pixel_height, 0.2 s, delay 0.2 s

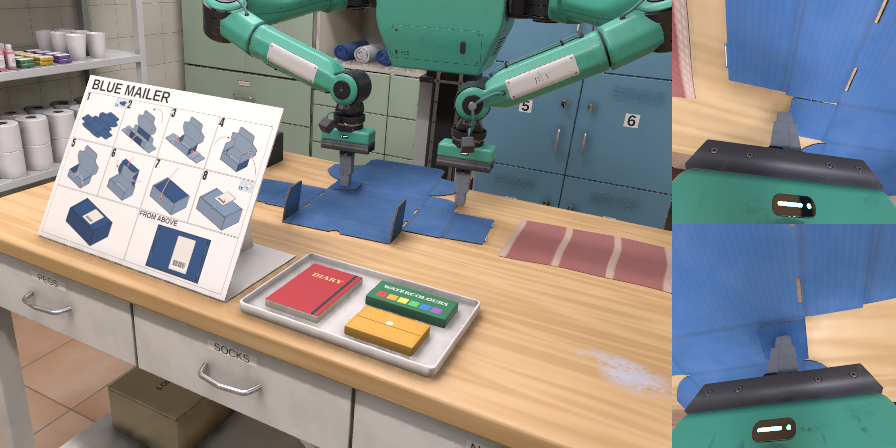R 42 449 1330, 0 100 0, -93 0 38, 0. L 283 447 1231, 0 100 1, -92 0 39, 0. Base. Camera 468, 2 39 92, 100 -4 0

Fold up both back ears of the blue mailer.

R345182012501500500500 L460203010 B500500500
